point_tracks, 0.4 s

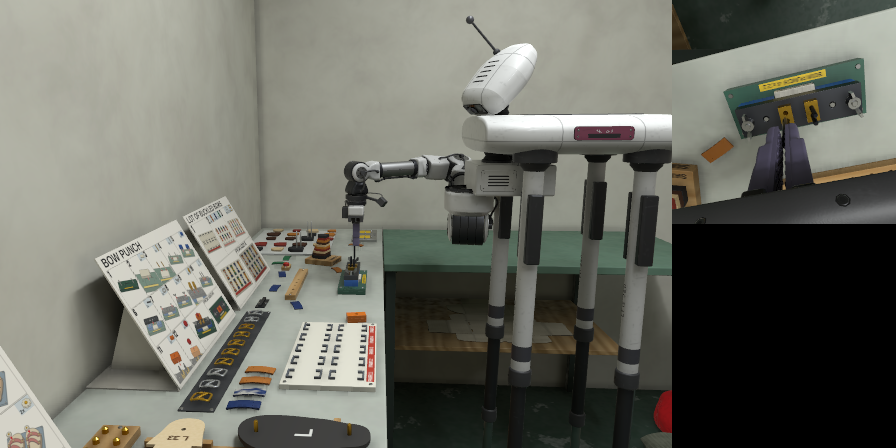R 65 56 1753, 0 98 18, -8 18 -98, 5. Base. Camera 516, -1 -98 -18
0: (355.4, 203.5, 1.731)
1: (355.3, 239.7, 1.765)
2: (355.0, 241.4, 1.741)
base: (0.000, 0.000, 0.000)

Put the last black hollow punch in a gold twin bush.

0: (355.6, 206.1, 1.731)
1: (355.4, 242.5, 1.763)
2: (355.1, 243.8, 1.743)
